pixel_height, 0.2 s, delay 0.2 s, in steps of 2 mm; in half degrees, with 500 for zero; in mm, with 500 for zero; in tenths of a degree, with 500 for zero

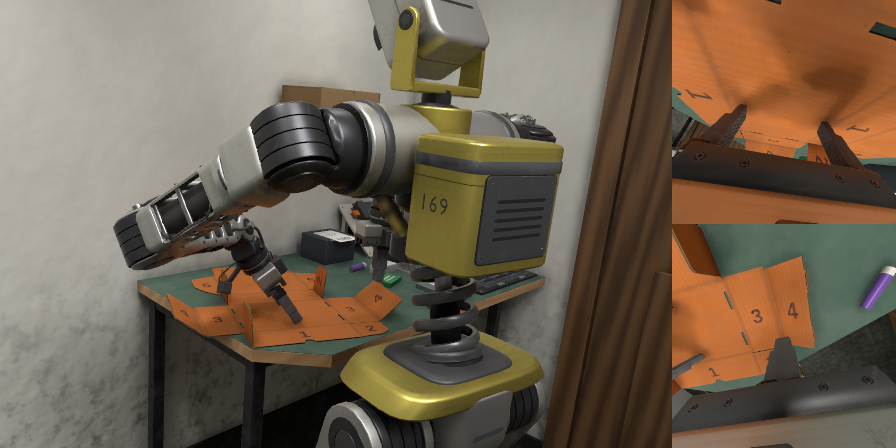R 123 366 1185, -1 100 0, 92 1 39, 0. L -69 438 1135, 54 81 23, -39 0 92, 99. Base. Camera 1257, 2 21 98, 100 -8 0

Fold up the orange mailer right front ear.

R389301424500500500500 L286312404499501502501 B500500500
